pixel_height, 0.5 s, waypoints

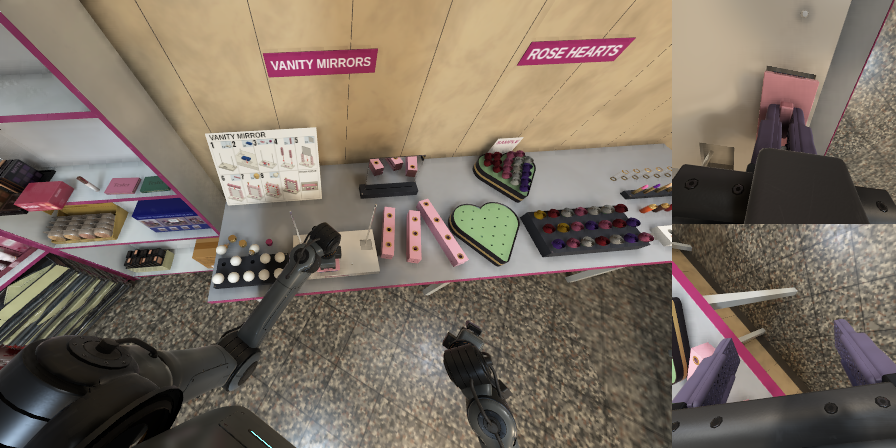R 357 715 20, 45 86 24, -48 46 -75, 94. L -29 771 270, 0 100 0, 9 0 -100, 11. Base. Head 29 61. Camera 836, 0 87 49, 100 0 0

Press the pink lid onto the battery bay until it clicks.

R461340120 L326264046500500500489
